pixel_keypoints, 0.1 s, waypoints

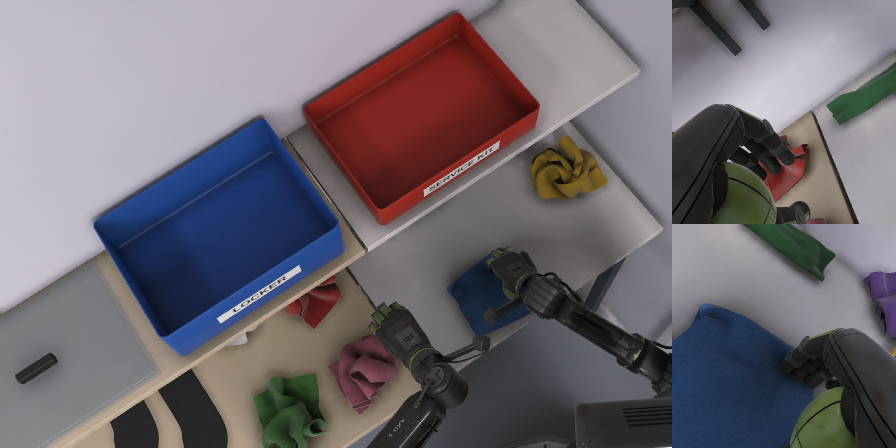R 351 128 1982, 10 36 93, -42 -83 37, 73, tips 15 3 124, 21 91 126, 4 91 125, -13 91 122, -28 92 108. L 122 197 1834, -11 7 99, 55 84 1, 34, tips 15 -22 124, 21 -71 125, 4 -71 125, -13 -71 122, -27 -73 109. Base. Camera 1932, -10 -37 -92

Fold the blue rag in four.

R681551502686606503666553502t500500500i500500500m500501500r500500500l500500500 L573652500568665500555633500t500500500i500500500m500499500r500500499l499500501 B500500500
